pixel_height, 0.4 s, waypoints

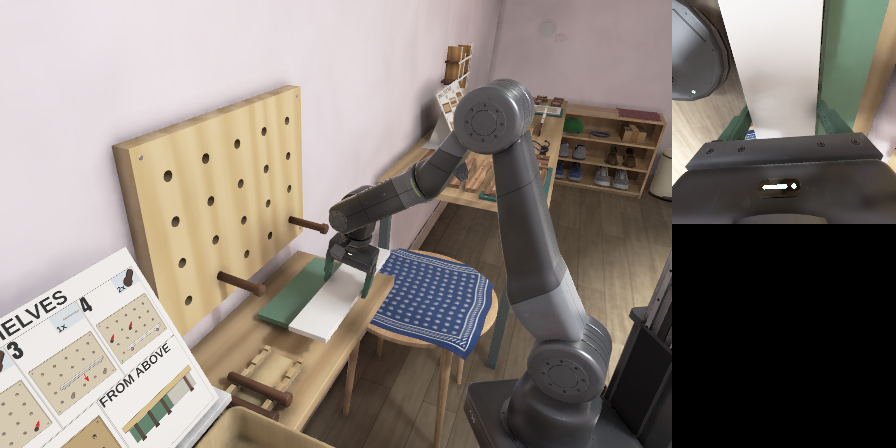R 35 660 927, -14 99 7, -89 -15 43, 91. Base. Camera 743, 1 47 88, 100 -2 0

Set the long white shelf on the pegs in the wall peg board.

R321239209498500496490
